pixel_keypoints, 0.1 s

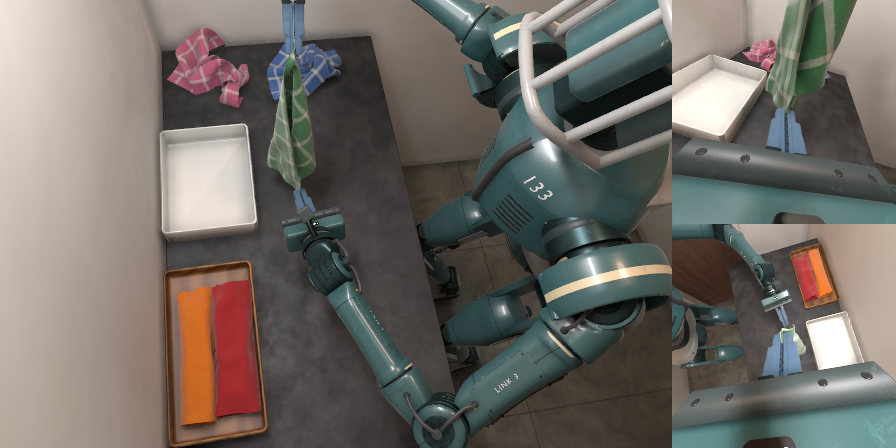R -65 -275 803, -2 86 51, -99 5 -13, 2. L -71 -55 1040, -29 -68 67, 96 -23 18, 2. Camera 1063, 6 -42 -91

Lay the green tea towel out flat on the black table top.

R457120501465232501454232501 L481519490469458495462460496
